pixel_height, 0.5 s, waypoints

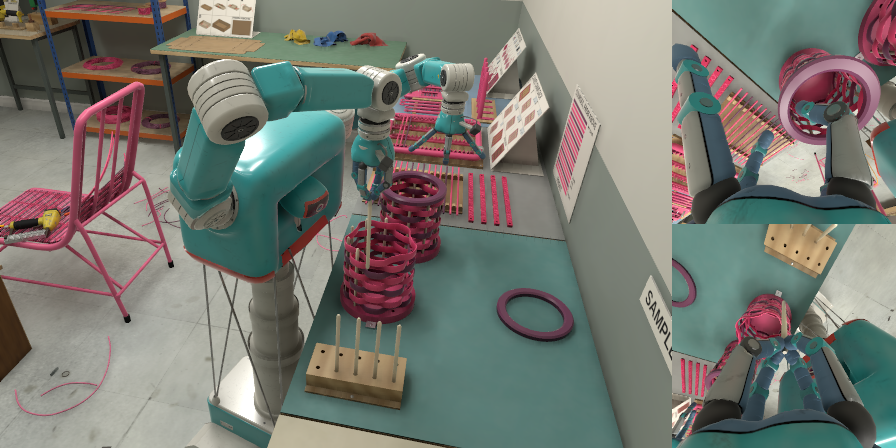R 77 506 894, 1 100 -1, -83 1 55, 1, tips 0 -7 122, 8 0 123, 0 8 123, -7 0 123. L 309 599 1272, 0 100 -1, -21 -1 -98, 39, tips 0 26 123, 95 0 110, 0 -26 123, -95 0 109. Base. Camera 880, 1 54 84, 100 -2 0

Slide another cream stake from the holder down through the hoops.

R382180383500500500499t500520485i471500477m500471476r529500476 L445155281500500500501t500501500i502500498m500500500r498500498 B500500500
